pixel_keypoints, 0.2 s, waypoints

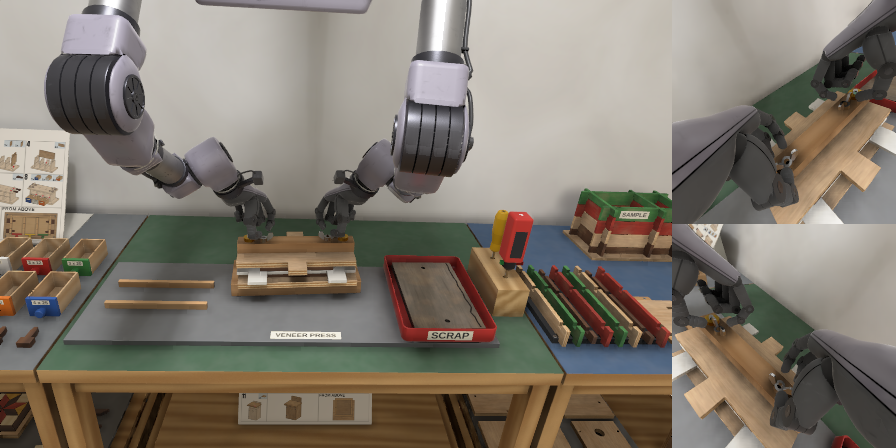R -17 21 1066, -26 93 25, -44 -34 83, 14, tips 15 26 108, 23 67 109, 5 43 74, -11 40 66, -27 38 60. L -161 25 1044, 20 93 31, -21 35 -91, 15, tips 16 -26 108, 23 -67 109, 5 -44 75, -11 -40 66, -27 -38 59. Base. Camera 1467, 5 -90 -44

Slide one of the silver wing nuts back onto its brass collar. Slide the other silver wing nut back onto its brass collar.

R506445504494523508489517502t500500500i500500500m500500499r500500500l500499500 L413445505424528502430517507t500500500i500501501m500500500r500500499l500500500 B500500500
